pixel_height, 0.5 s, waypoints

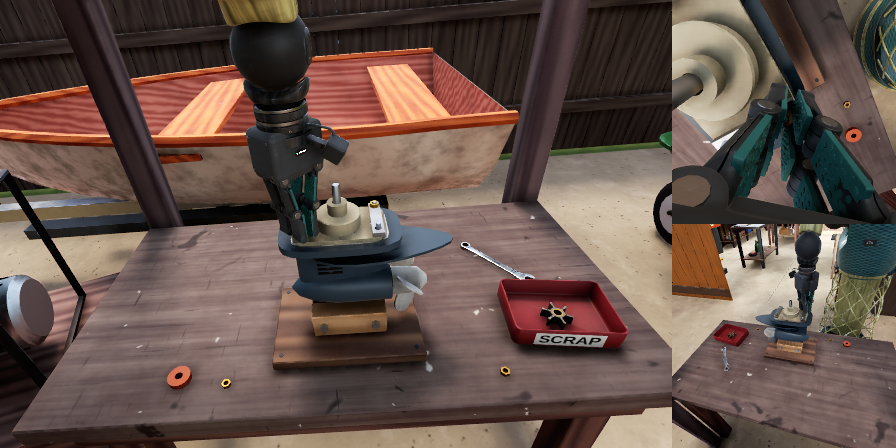R -76 298 443, -1 100 0, -71 0 -70, 8. Base. Camera 553, -4 56 83, 100 7 0

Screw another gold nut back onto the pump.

R297223254500540500492 B500500501
